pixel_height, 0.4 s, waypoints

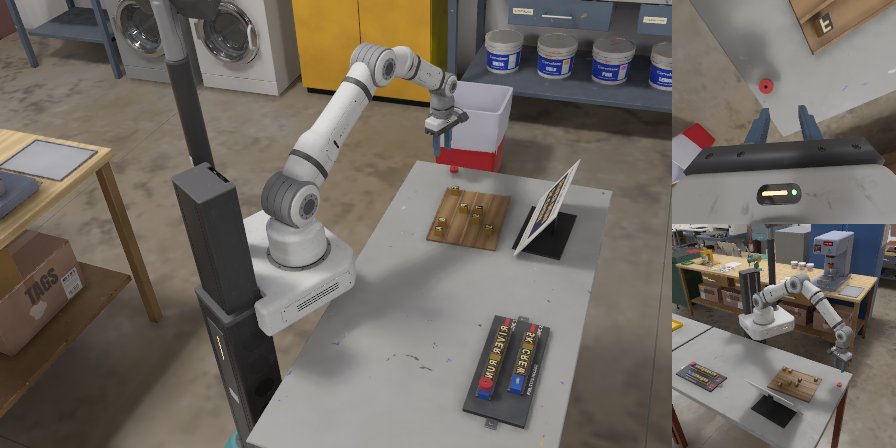R 234 1148 1834, 0 100 0, -73 0 -68, 40. Base. Camera 1244, -5 61 79, 100 9 0

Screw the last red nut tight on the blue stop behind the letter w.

R440144084501499500500 B500500499
